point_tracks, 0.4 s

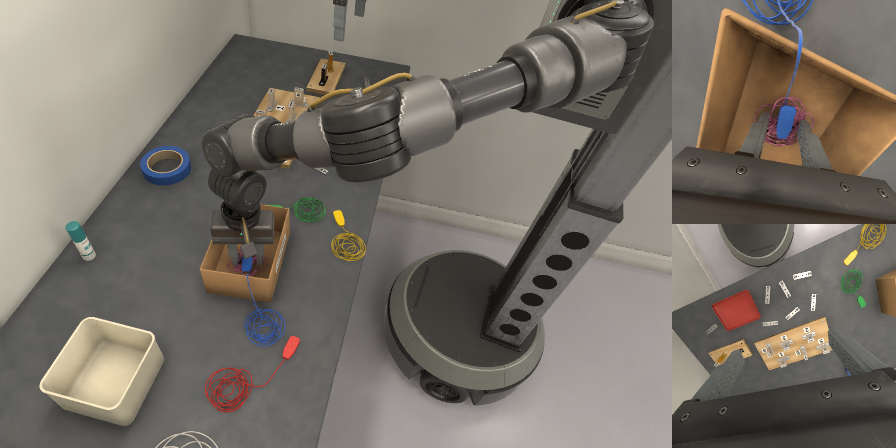R 29 -422 967, -6 65 76, -37 69 -62, 110. L -178 68 930, -7 65 76, -100 -1 -8, 38. Camera 790, 6 -65 -76
0: (354.3, -41.4, 0.876)
1: (359.4, 8.2, 1.007)
2: (337.4, 34.5, 0.927)
10: (241.2, 217.6, 0.839)
11: (231.8, 257.1, 0.928)
12: (261.0, 257.1, 0.932)

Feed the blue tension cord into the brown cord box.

10: (239.5, 205.1, 0.814)
11: (230.0, 246.9, 0.903)
12: (260.0, 247.0, 0.907)
